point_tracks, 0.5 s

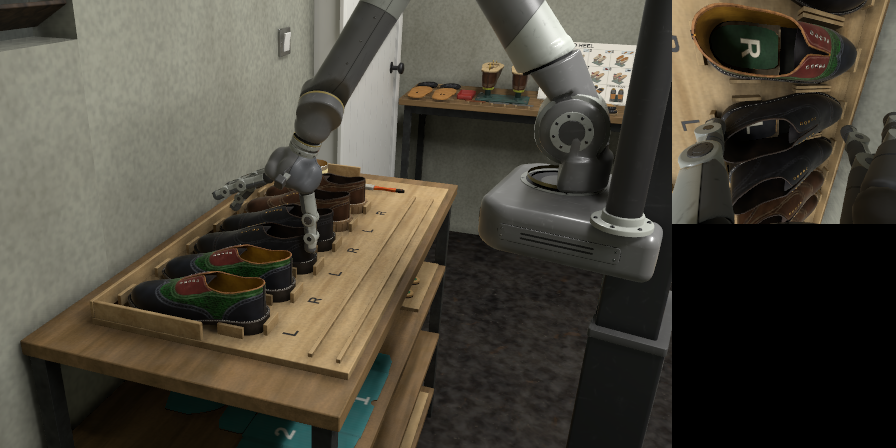R -130 -3 1347, -37 80 47, -87 -48 13, 152, tips 0 -93 176, 30 124 157, 0 90 178, -30 125 157. Base. Camera 641, 2 -92 -39
0: (292.3, 173.4, 1.291)
1: (308.3, 241.1, 1.336)
2: (237.8, 202.0, 1.358)
3: (0.000, -0.093, 0.176)
4: (0.030, 0.124, 0.157)
5: (0.000, 0.090, 0.178)
6: (-0.030, 0.125, 0.157)
base: (0.000, 0.000, 0.000)

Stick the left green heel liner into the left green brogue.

0: (291.1, 151.7, 1.271)
1: (307.3, 221.2, 1.316)
2: (235.8, 181.7, 1.338)
3: (0.000, -0.092, 0.175)
6: (-0.030, 0.124, 0.157)
